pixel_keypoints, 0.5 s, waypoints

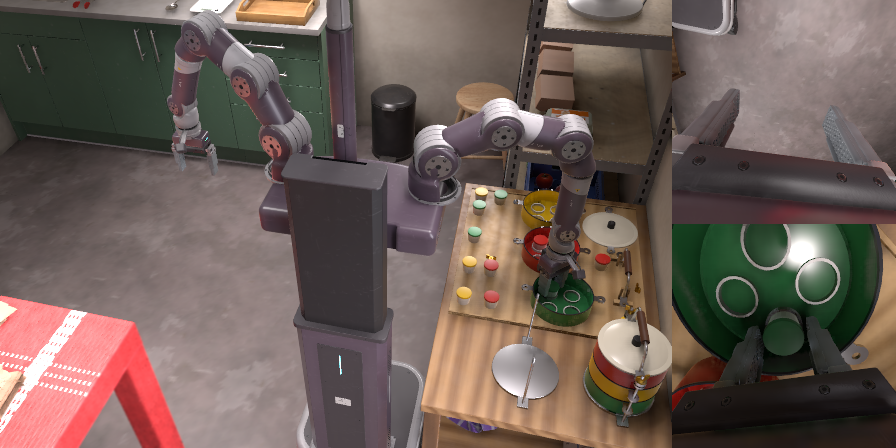R 599 173 1788, 6 74 67, -87 36 -33, 49. L -410 -168 1914, 5 74 67, -96 -14 23, 94. Base. Camera 1396, -5 -74 -67

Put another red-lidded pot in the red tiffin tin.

R718527480721569480700581482 L354364500 B500500500
